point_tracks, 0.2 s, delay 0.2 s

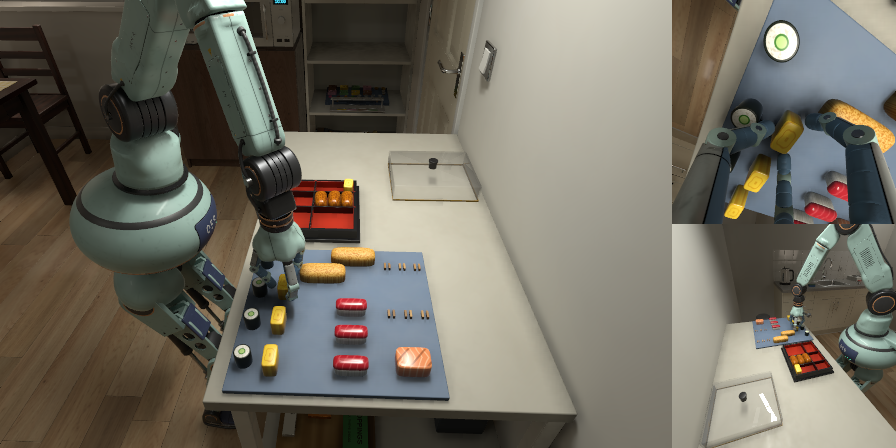R -105 116 823, -1 79 62, 100 3 -3, 46, tips 0 -21 147, 31 17 147, -31 18 147. Base. Camera 641, 0 -79 -62
0: (277.1, 234.7, 0.749)
1: (265.5, 280.7, 0.824)
2: (298.4, 281.8, 0.823)
3: (0.000, -0.021, 0.147)
4: (0.031, 0.017, 0.147)
5: (-0.031, 0.018, 0.147)
base: (0.000, 0.000, 0.000)

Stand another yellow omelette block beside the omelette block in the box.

0: (277.1, 235.0, 0.750)
1: (266.6, 280.9, 0.825)
2: (297.3, 282.0, 0.823)
3: (0.000, -0.019, 0.148)
4: (0.029, 0.016, 0.148)
5: (-0.029, 0.017, 0.148)
